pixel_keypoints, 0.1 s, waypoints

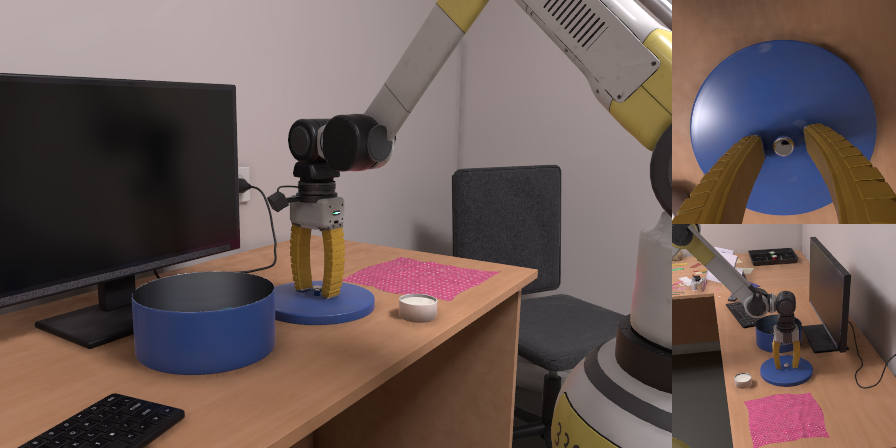R -33 117 1041, 0 98 19, -75 -13 64, 42. Camera 332, 0 -98 -18

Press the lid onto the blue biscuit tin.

R480498500493604501468595498
